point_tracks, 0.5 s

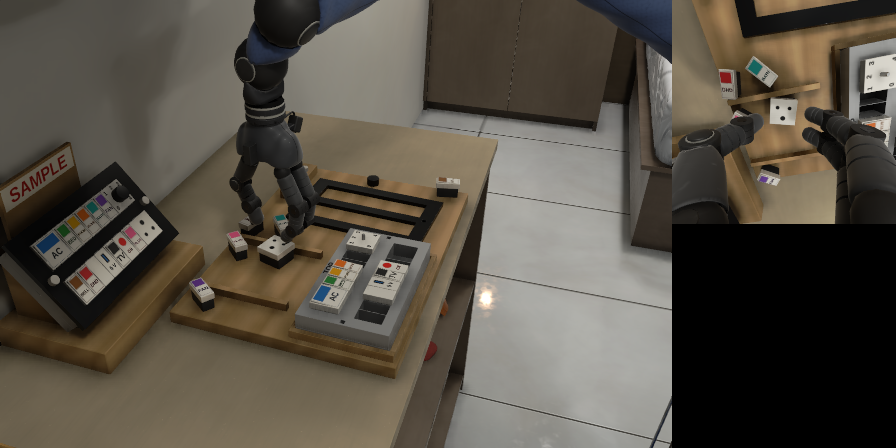R -100 -7 1120, 2 85 53, 82 29 -49, 53, tips 0 -39 177, 15 36 178, -15 37 178. Base. Camera 697, -1 -84 -54
0: (267.9, 152.4, 1.056)
1: (256.2, 212.7, 1.138)
2: (291.1, 225.4, 1.102)
3: (0.000, -0.039, 0.177)
4: (0.015, 0.036, 0.178)
5: (-0.015, 0.037, 0.178)
base: (0.000, 0.000, 0.000)

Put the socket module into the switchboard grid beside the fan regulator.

0: (267.8, 159.2, 1.062)
1: (255.6, 218.3, 1.144)
2: (290.5, 231.5, 1.109)
4: (0.015, 0.037, 0.178)
